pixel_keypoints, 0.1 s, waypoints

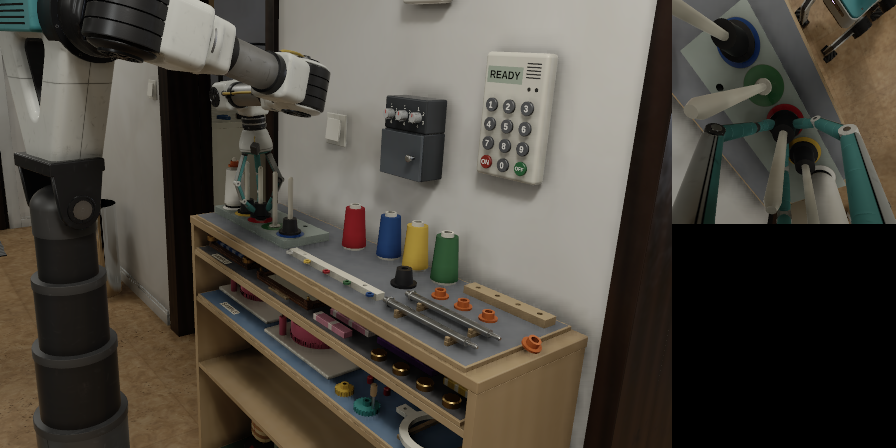R -195 -46 1599, 3 94 33, -91 -11 39, 30, tips 0 -22 198, 19 11 199, -17 10 199. Base. Camera 477, 3 -96 -28

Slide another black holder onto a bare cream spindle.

R421408500429476502418474499t500512497i484490495m515491495 B500500500
